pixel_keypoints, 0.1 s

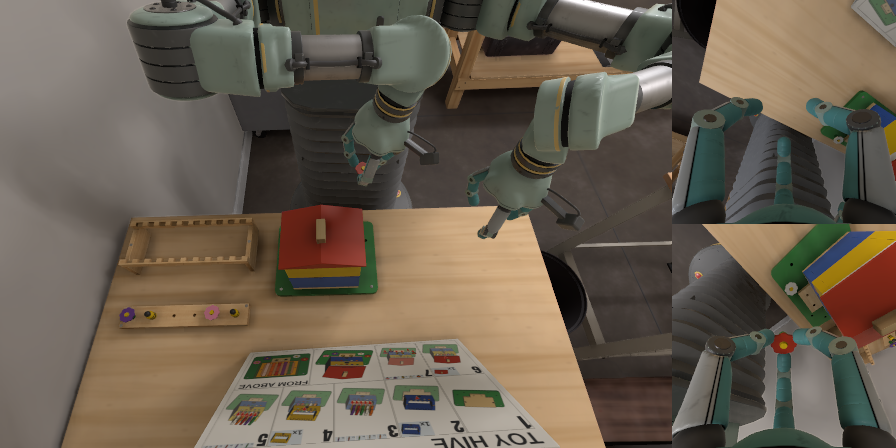R 52 -106 610, -20 42 88, -91 25 -32, 25, tips 0 -21 146, 18 10 146, -17 10 146. L 274 -16 580, 4 46 89, -46 80 -39, 57, tips 0 37 147, 31 -18 146, -32 -18 147. Base. Camera 705, -3 -46 -89

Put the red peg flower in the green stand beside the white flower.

R561359486543425483531434486t500503499i497498499m504497499 L684426500646509502657462498t500500500i501500500m500500500 B500500500
